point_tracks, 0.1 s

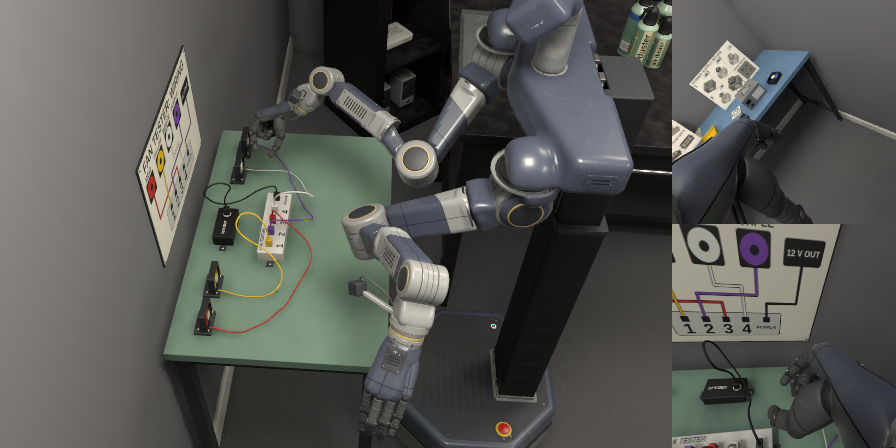R -180 -187 1742, -25 91 34, -89 -35 28, 17, tips 15 25 124, 15 69 125, 6 43 74, -10 40 66, -21 39 60. L 75 302 1206, 0 66 75, 43 -68 60, 96, tips 15 12 123, 21 -106 124, 4 -106 125, -13 -107 122, -28 -104 102. Base. Camera 1358, 0 -66 -75
0: (273.3, 101.6, 1.701)
1: (269.0, 150.5, 1.737)
2: (256.3, 145.7, 1.747)
3: (0.015, 0.025, 0.124)
4: (0.015, 0.069, 0.125)
5: (0.006, 0.043, 0.074)
6: (-0.010, 0.040, 0.066)
7: (-0.021, 0.039, 0.060)
10: (382.3, 362.6, 1.116)
11: (391.6, 371.0, 1.241)
12: (365.2, 426.7, 1.172)
13: (0.015, 0.012, 0.123)
14: (0.021, -0.106, 0.124)
15: (0.004, -0.106, 0.125)
16: (-0.013, -0.107, 0.122)
17: (-0.028, -0.104, 0.102)
base: (0.000, 0.000, 0.000)

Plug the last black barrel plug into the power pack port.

0: (278.3, 98.9, 1.710)
1: (273.1, 147.8, 1.740)
2: (260.6, 143.1, 1.752)
4: (0.015, 0.070, 0.125)
5: (0.006, 0.043, 0.075)
6: (-0.010, 0.040, 0.065)
7: (-0.021, 0.040, 0.059)
10: (382.1, 362.8, 1.116)
11: (391.4, 371.1, 1.241)
12: (365.0, 426.9, 1.172)
